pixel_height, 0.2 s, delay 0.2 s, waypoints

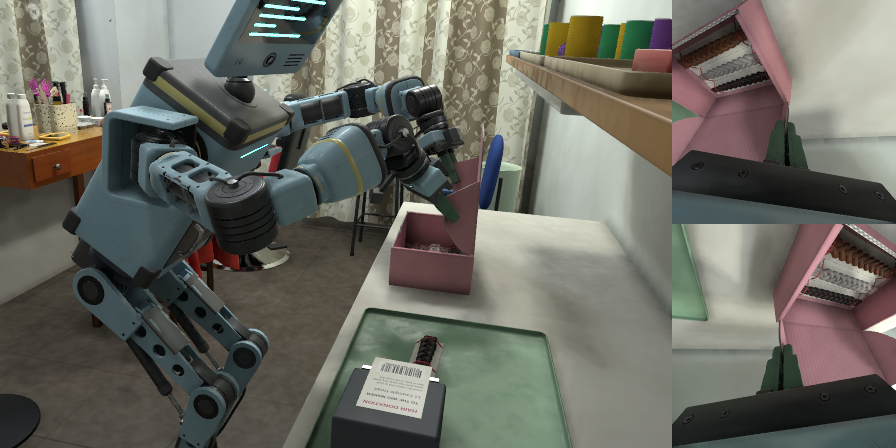R 234 313 1051, 65 73 21, -33 2 95, 2. L 305 310 1356, 40 83 -39, 72 -1 70, 2. Base. Camera 484, 1 31 95, 100 -4 0

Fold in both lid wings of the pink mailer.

R444213168499529494499 L450180170497471495501 B500500500
